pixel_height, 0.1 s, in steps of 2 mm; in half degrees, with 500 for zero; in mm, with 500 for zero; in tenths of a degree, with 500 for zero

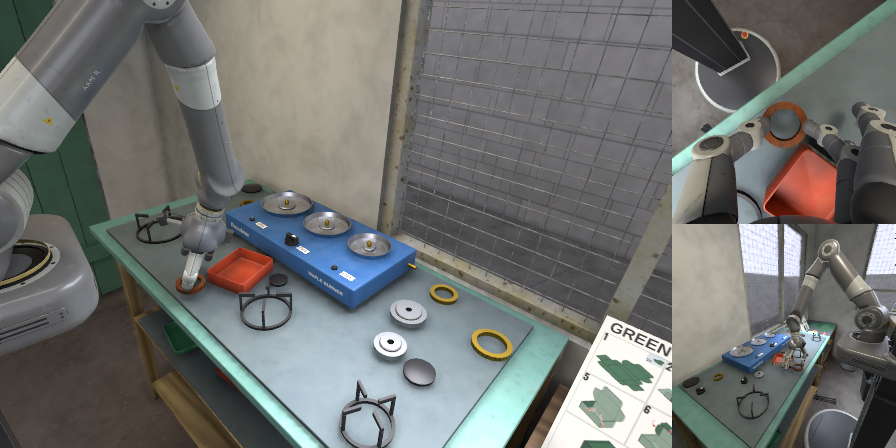R -329 589 786, -34 94 -2, -13 -2 99, 43, tips 0 -30 176, 30 97 175, 0 36 178, -30 97 175. Base. Camera 1515, 2 48 88, 100 -5 0

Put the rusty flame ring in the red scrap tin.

R200259479500496500486t500511497i500498501m500483496r500498501 B500500500
